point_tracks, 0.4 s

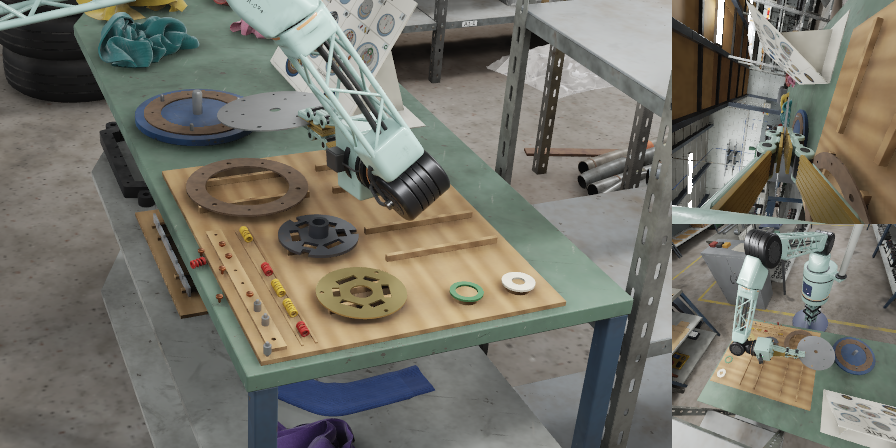R -43 -186 1913, -48 -37 80, 5 89 44, 2. Base. Camera 919, 4 -87 -50
0: (343.1, 138.9, 1.817)
1: (310.1, 112.2, 1.908)
2: (310.9, 123.8, 1.918)
base: (0.000, 0.000, 0.000)

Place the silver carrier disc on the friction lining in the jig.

0: (316.1, 117.7, 1.886)
1: (278.7, 94.2, 1.970)
2: (279.5, 104.5, 1.979)
